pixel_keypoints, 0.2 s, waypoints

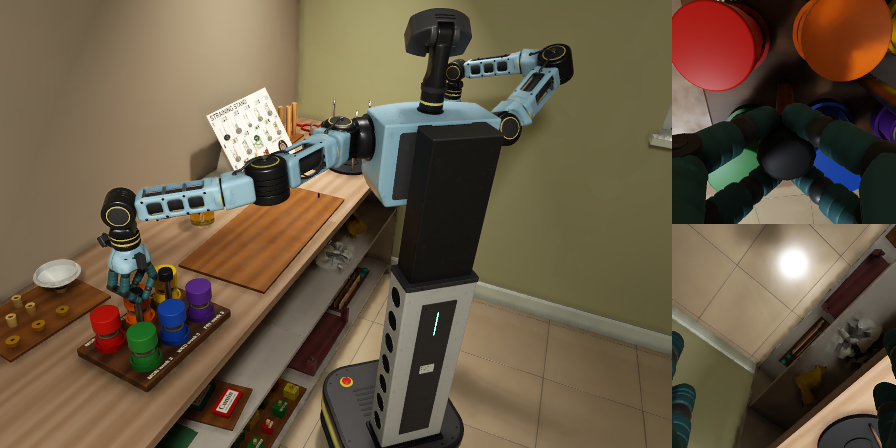R 377 -307 1803, -6 86 51, -95 11 -29, 112, tips 19 -66 131, 19 66 131, -19 66 131, -19 -66 131. L -450 157 1169, -6 86 51, 54 -40 74, 1, tips 21 6 128, 19 -10 130, -19 -7 129, -19 11 130. Base. Camera 927, 6 -86 -51

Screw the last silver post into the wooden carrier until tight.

R613316500624364500590368500 L292536501303600499298604503t497491495i500520490m500519489r500479489 B500500500
